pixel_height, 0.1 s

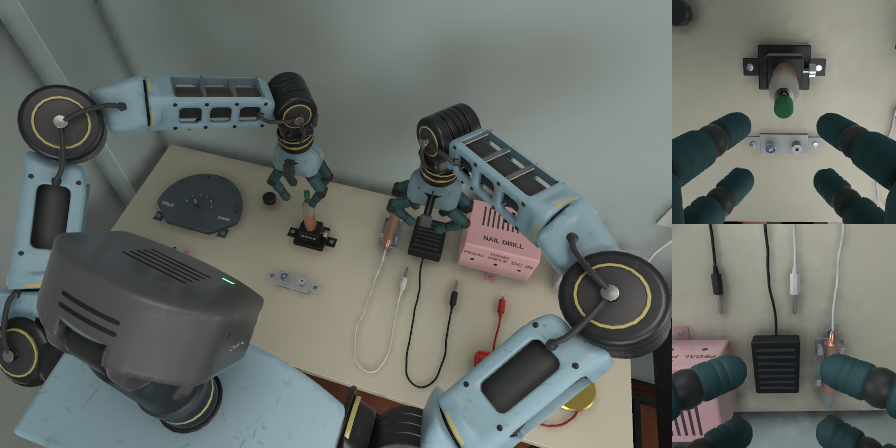R 147 691 467, 0 100 0, -95 0 31, 33, tips 19 -25 109, 19 24 109, -19 24 109, -19 -24 109. L -79 703 551, 0 100 1, 95 0 -31, 35, tips 19 26 131, 19 -26 131, -19 -26 131, -19 26 131. Base. Camera 901, -2 83 56, 100 2 0

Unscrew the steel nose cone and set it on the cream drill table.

R425221210500500500501t500499500i500500500m500500500r500500500 L302196177500500500493t500496499i500507498m500507498r500493498 B500500500
